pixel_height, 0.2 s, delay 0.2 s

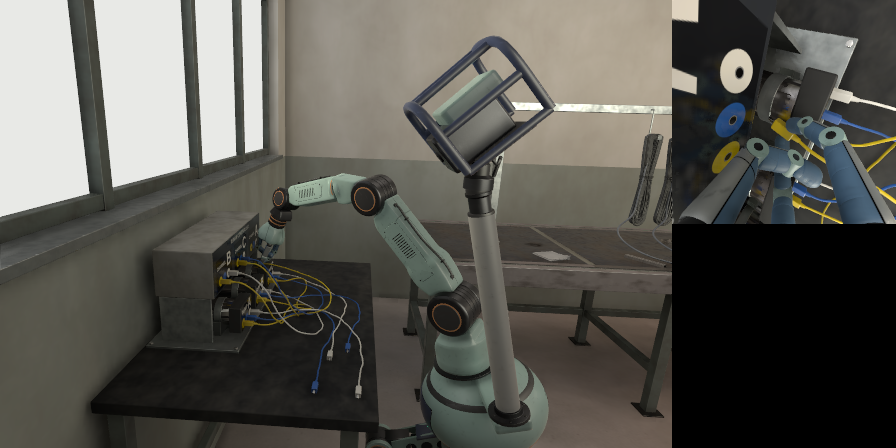R -254 484 1397, -39 91 13, 86 41 -30, 20, tips 0 28 102, 12 4 148, -12 4 148. Base. Camera 599, 1 24 97, 100 -3 0

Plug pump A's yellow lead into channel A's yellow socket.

R259259116500500500483t500500500i481493491m518494492
